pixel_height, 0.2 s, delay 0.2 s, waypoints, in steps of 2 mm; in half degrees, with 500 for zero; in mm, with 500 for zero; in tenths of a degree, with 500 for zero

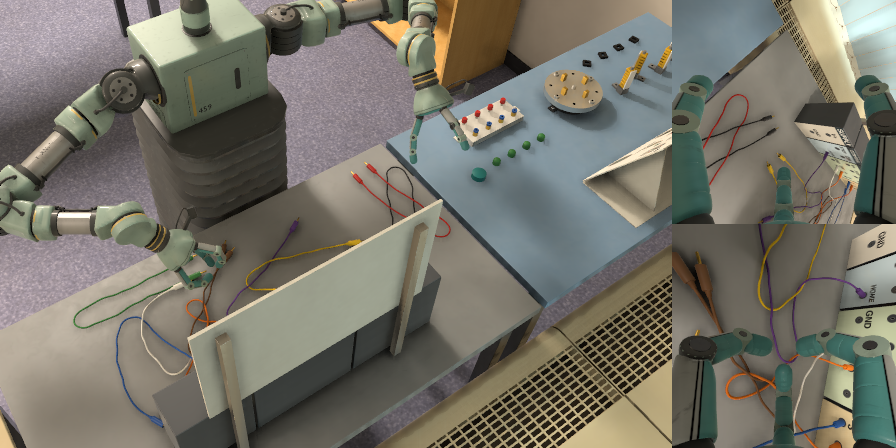R -229 1369 915, 70 71 0, 35 -35 -87, 26, tips 0 -21 133, 18 11 132, -18 10 132. L 305 1218 1173, 35 67 -65, 33 -74 -59, 142, tips 0 82 147, 71 -41 147, -71 -41 147. Base. Camera 2317, 3 79 61, 100 -3 0

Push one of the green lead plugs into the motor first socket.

R193257466498462512499t500500499i500500500m499499500 L446147549 B500500500
